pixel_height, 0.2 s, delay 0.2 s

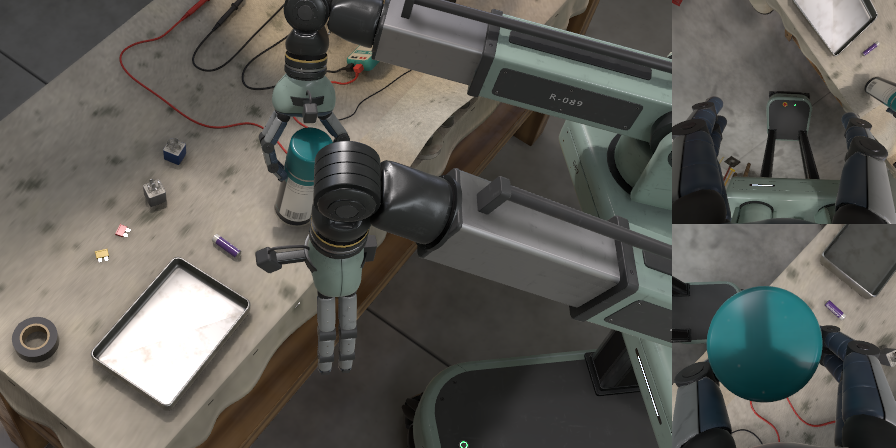R 53 1188 854, 1 88 -48, -99 -6 -14, 58, tips 0 -46 145, 12 28 146, -12 29 146. L 78 997 528, 0 100 0, -14 0 99, 126, tips 0 75 145, 12 -74 147, -12 -74 147. Camera 1305, 8 84 54, 100 -9 0

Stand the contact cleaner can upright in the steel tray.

R291157160499513499485t500522497i500482495m500481495 L325302307
